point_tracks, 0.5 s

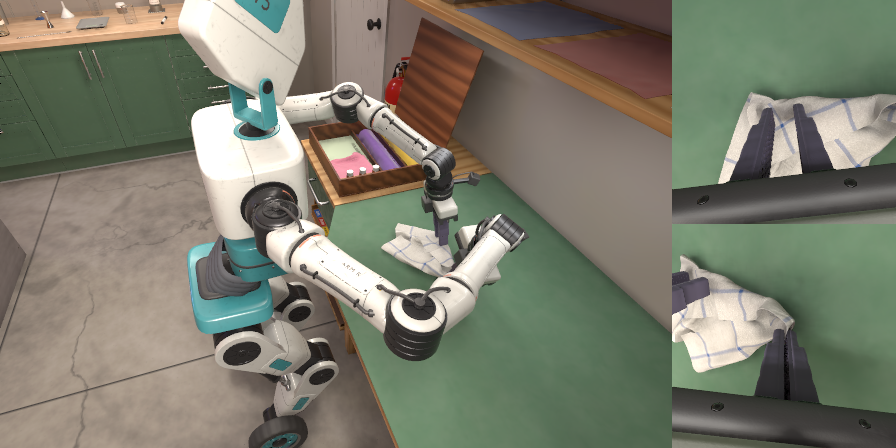R 294 132 1014, -11 44 89, 20 89 -41, 2. L 296 36 1136, 21 69 69, 15 68 -72, 23. Base. Camera 812, -1 -75 -66
0: (471.9, 258.2, 0.907)
1: (450.7, 271.3, 1.018)
2: (453.5, 279.5, 1.009)
10: (439.2, 205.1, 1.053)
11: (443.0, 241.4, 1.120)
12: (437.8, 230.7, 1.151)
base: (0.000, 0.000, 0.000)

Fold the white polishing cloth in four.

0: (471.9, 258.3, 0.907)
1: (450.8, 271.6, 1.018)
2: (453.4, 279.3, 1.010)
10: (434.2, 198.4, 1.050)
11: (434.2, 237.6, 1.113)
12: (424.9, 226.6, 1.148)
